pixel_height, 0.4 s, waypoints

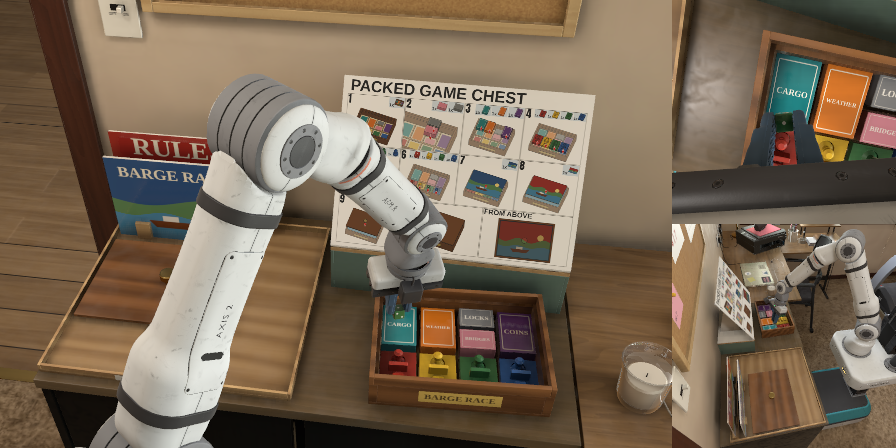R 98 900 876, -5 97 23, 98 0 19, 17. Base. Camera 1007, 0 64 77, 100 0 0

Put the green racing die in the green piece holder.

R462346088510525501483 B500500500
